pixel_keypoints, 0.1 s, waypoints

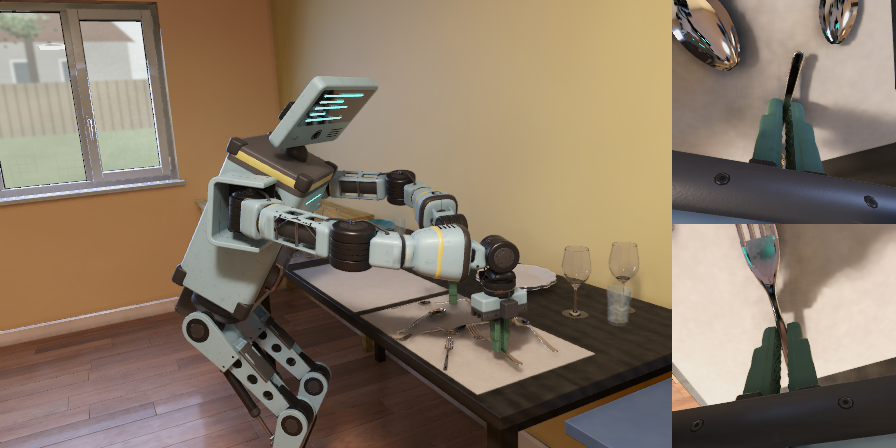R 360 265 1177, 8 98 21, 94 -14 30, 8. L 330 212 1513, 7 98 21, 13 -21 97, 5. Base. Camera 566, -7 -98 -21

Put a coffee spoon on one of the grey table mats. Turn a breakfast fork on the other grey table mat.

R637576544634650548643649541 L611534507612594504613596509 B500500500
